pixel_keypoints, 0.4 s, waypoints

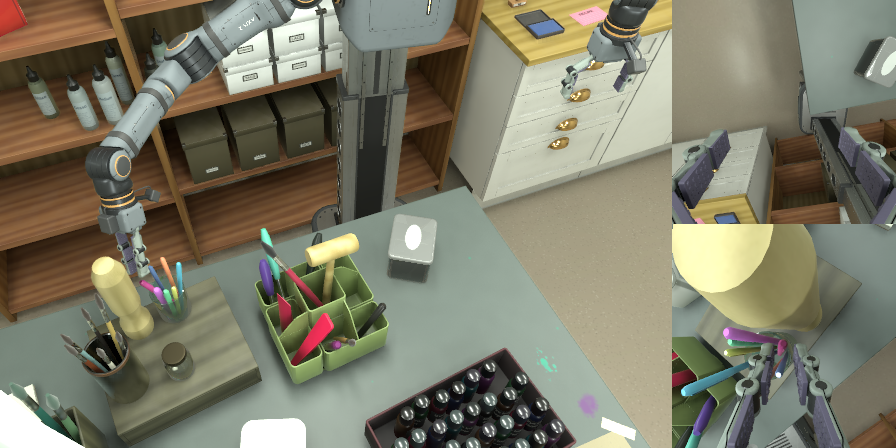R -421 90 1185, 8 89 44, -87 -16 47, 21. L 533 -274 1170, 0 61 79, -98 14 -11, 106. Camera 1240, 0 -61 -79

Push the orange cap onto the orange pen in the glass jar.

R292506516314582516301577515 L774229500
